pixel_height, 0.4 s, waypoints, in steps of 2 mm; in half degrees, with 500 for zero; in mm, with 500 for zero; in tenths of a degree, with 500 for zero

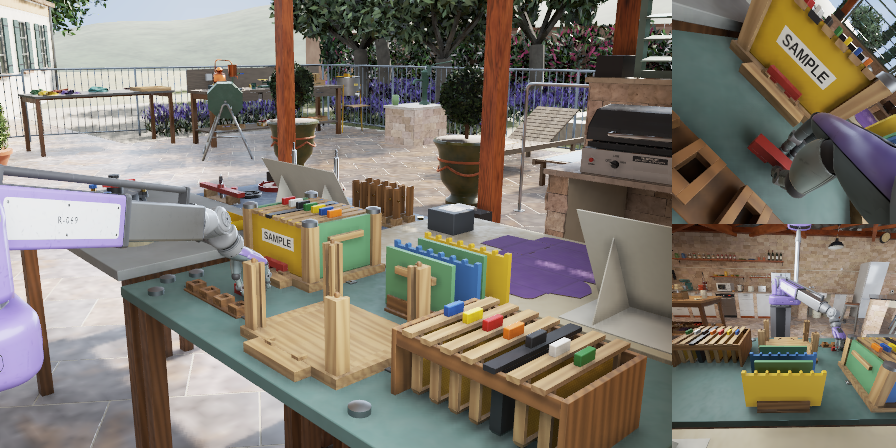R -226 592 1616, 0 100 0, 65 0 76, 12, tips 15 35 122, 21 63 123, 4 61 124, -12 77 120, -28 79 107. Base. Camera 1398, 0 25 97, 100 0 0

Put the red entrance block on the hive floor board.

R253272430500502500488t500510496i500496499m500495498r500500500l500500500 B500500500
